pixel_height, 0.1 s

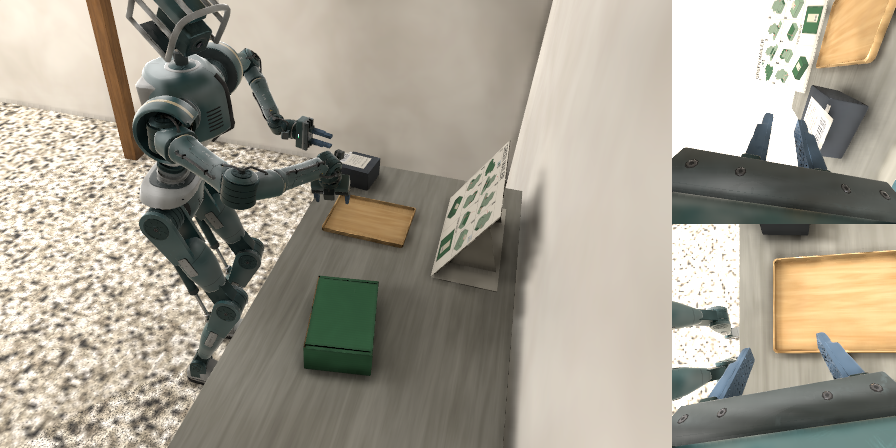R 11 1005 1407, 7 88 47, 99 -2 -12, 80. L -5 990 1740, 90 6 -43, -5 100 3, 28. Base. Camera 1136, 1 62 79, 100 -2 0

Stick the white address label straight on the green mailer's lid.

R331198131 L326137147500500500500 B500500500
